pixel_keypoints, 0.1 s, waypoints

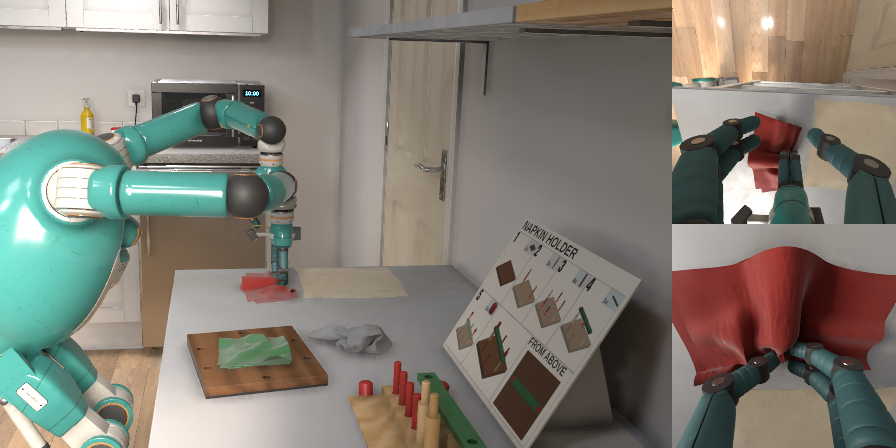R -134 138 1851, -2 98 22, -19 -22 96, 6, tips 0 -12 144, 12 12 145, -12 11 146. L -169 -7 1955, -3 97 22, 99 0 15, 52, tips 0 35 145, 12 -34 147, -12 -34 147. Base. Camera 559, 3 -98 -22

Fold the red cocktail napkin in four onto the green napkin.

R445509500446586491443575508t500481502i500519502m500518501 L435426499447494500422494500t500499500i500500500m500500500 B500500500
